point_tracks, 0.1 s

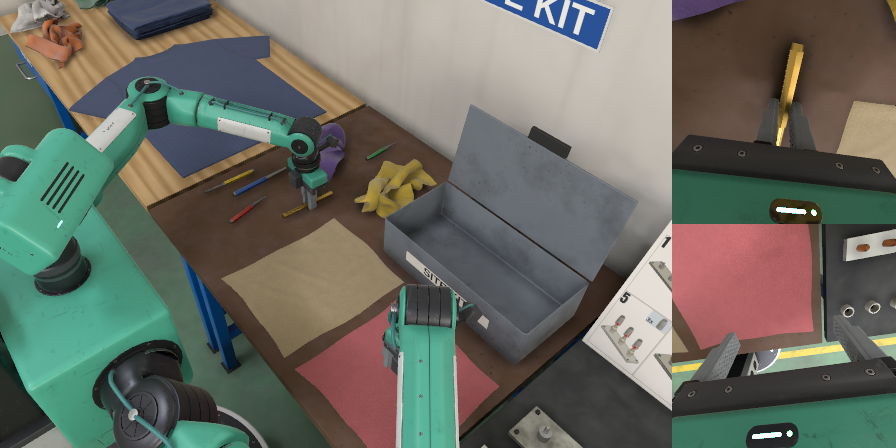R 130 266 935, 2 70 71, 62 55 -55, 110. L -68 -58 1455, 3 70 72, 58 57 -58, 13. Base. Camera 1012, -2 -70 -71
0: (419.8, 344.2, 0.849)
1: (386.8, 356.9, 0.971)
2: (441.9, 412.6, 0.899)
10: (305.9, 164.7, 1.370)
11: (312.4, 204.2, 1.446)
12: (305.3, 197.1, 1.465)
base: (0.000, 0.000, 0.000)

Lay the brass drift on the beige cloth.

0: (419.8, 344.3, 0.849)
1: (386.9, 357.0, 0.971)
2: (441.9, 412.7, 0.899)
10: (305.6, 161.3, 1.361)
11: (311.4, 200.4, 1.440)
12: (305.8, 194.8, 1.455)
